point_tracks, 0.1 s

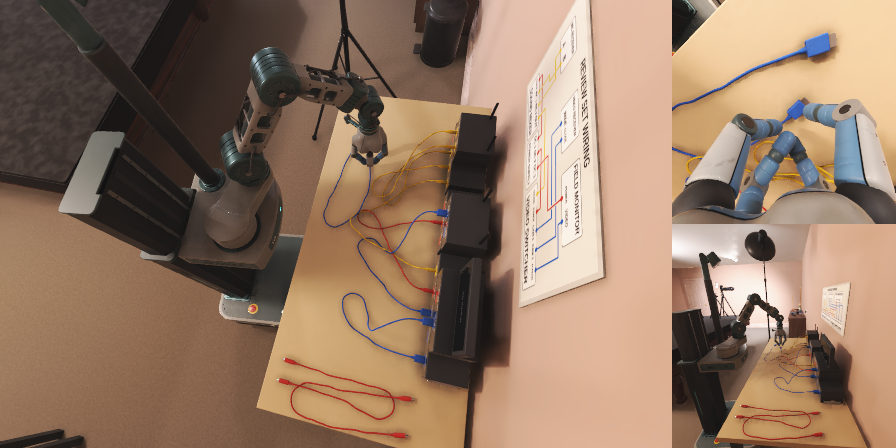R 117 -220 1172, 10 45 89, 99 -3 -10, 13, tips 0 -16 158, 47 0 158, 0 16 158, 7 0 143. Base. Camera 1064, -10 -37 -92
0: (368.3, 136.1, 1.066)
1: (364.0, 159.7, 1.174)
2: (373.5, 159.3, 1.171)
3: (0.000, -0.016, 0.158)
4: (0.047, 0.000, 0.158)
5: (0.000, 0.016, 0.158)
6: (0.007, 0.000, 0.143)
base: (0.000, 0.000, 0.000)

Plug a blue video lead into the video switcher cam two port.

0: (368.5, 138.8, 1.081)
1: (364.3, 162.0, 1.189)
2: (373.6, 161.3, 1.186)
